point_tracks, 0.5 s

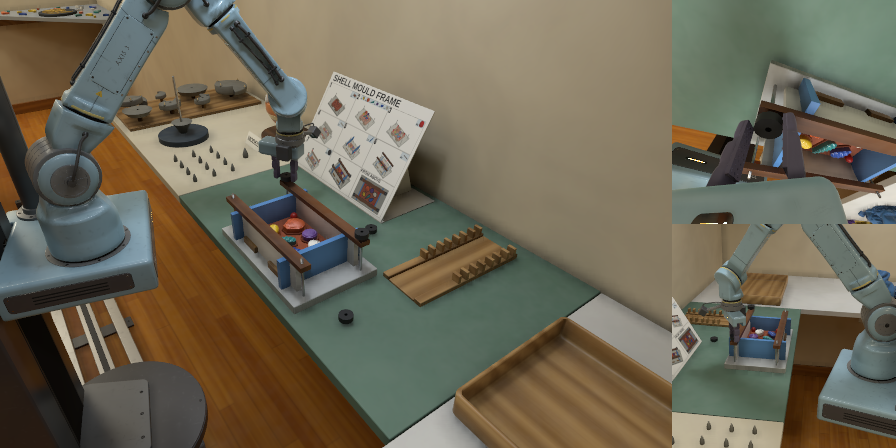R -108 -118 1165, -1 84 55, 92 22 -32, 36. Base. Camera 657, 0 -84 -55
0: (288.7, 128.7, 1.099)
1: (280.8, 172.8, 1.174)
2: (301.1, 177.0, 1.156)
base: (0.000, 0.000, 0.000)

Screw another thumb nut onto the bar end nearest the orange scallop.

0: (288.2, 125.6, 1.114)
1: (281.2, 174.8, 1.164)
2: (299.4, 168.3, 1.195)
